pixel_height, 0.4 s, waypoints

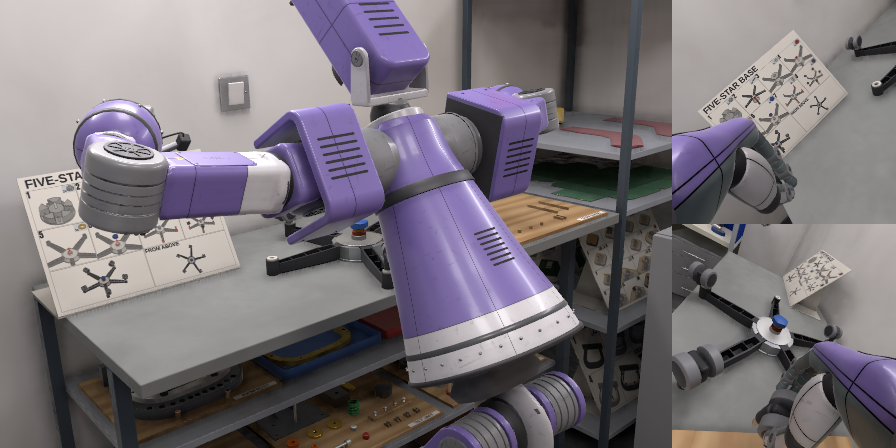R 258 463 1793, 1 100 -6, -97 -1 -24, 43, tips 16 17 124, 24 76 125, 6 76 125, -10 43 56. L -355 360 1216, 0 100 0, 41 0 -91, 0, tips 14 -41 123, 22 -50 125, 4 -50 125, -13 -51 122. Base. Camera 582, -1 29 96, 100 4 0

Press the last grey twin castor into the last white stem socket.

R443184131500501500486t503540486i498478495m500479493r500499501 L141226222t501498499i500503499m500501499r500500500 B500500500
